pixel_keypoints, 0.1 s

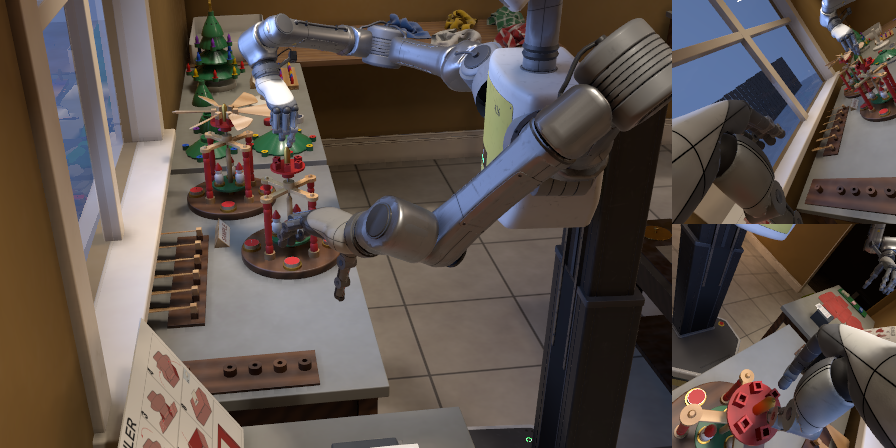R -118 -202 1895, 1 88 47, 44 42 -79, 13, tips 15 30 135, 16 71 136, 7 48 71, -11 45 65. L -25 62 1262, -27 66 70, 61 68 -40, 104, tips 9 10 133, 25 -112 135, 6 -113 135, -11 -113 131. Base. Camera 1015, -2 -89 -47

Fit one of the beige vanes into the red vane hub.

R446279492447350491451356494t500500500i500500500m500499507r500499506 L504482500507600500460517500
